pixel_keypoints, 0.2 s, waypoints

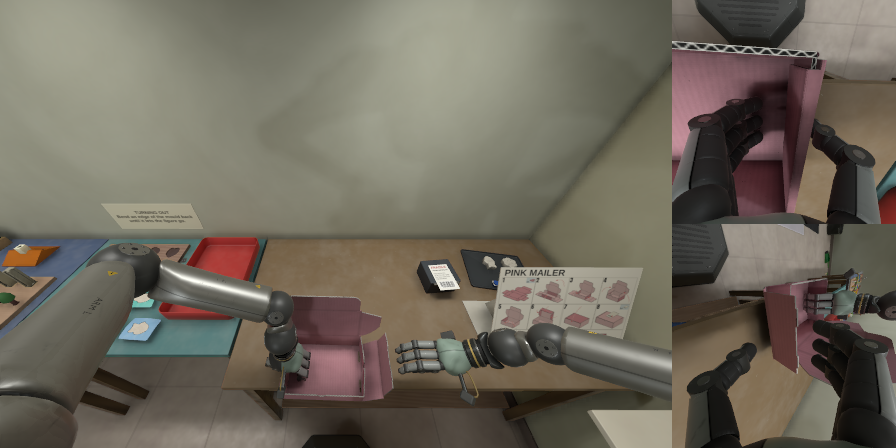R 196 372 594, -82 42 40, -58 -62 -53, 65, tips 0 -42 145, 23 41 147, 0 41 146, -23 41 147. L -141 439 682, -5 75 66, -100 -6 0, 49, tips 0 34 145, 23 -32 147, 0 -33 147, -23 -32 147. Base. Head 0 41. Camera 803, 0 -75 -66

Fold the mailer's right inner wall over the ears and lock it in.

R616695511578714510566702520t500505500i500495500m500495500r500495500 L450694511441714508465717510t500500500i500496501m500497501r500490502 B500500500 E500501
